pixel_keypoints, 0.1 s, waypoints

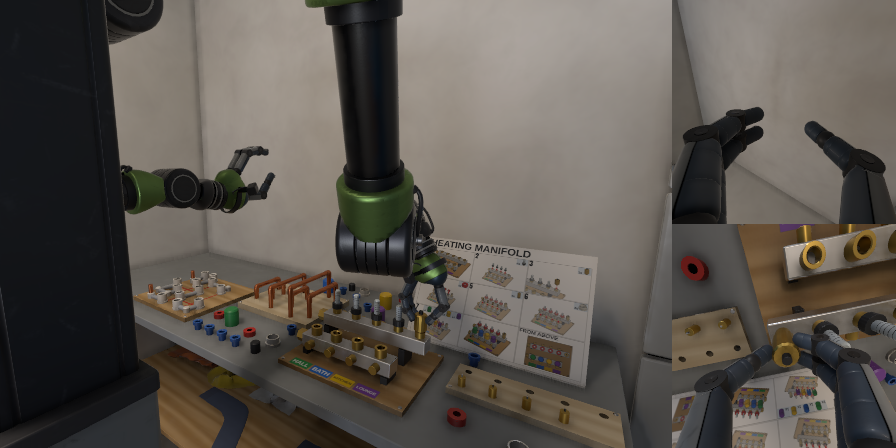R 198 213 808, -5 97 22, -76 -18 62, 20, tips 0 -19 144, 12 18 146, -12 19 146. L -168 -137 824, 51 -58 64, 26 81 52, 44, tips 0 31 145, 12 -30 147, -12 -30 147. Base. Camera 481, 0 -99 -17

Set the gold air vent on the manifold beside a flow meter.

R592563497594642495575630502t500498500i500502500m500502500 L393451500434431502422391498t500500500i500500500m500500500 B500500500
